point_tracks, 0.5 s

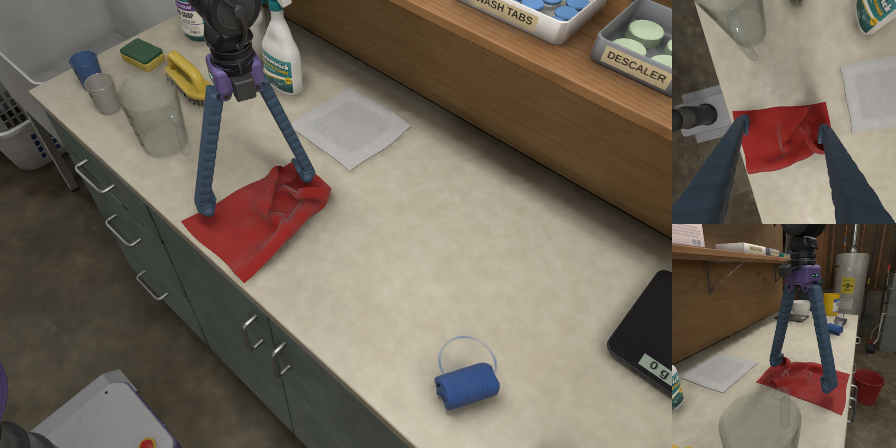R -157 -70 1100, 0 60 80, 91 -34 25, 179. Camera 882, -1 -60 -80
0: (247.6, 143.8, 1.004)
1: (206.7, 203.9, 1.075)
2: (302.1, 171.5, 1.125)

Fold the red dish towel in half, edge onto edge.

0: (260.6, 127.5, 0.982)
1: (238.7, 173.0, 1.081)
2: (299.5, 174.1, 1.074)
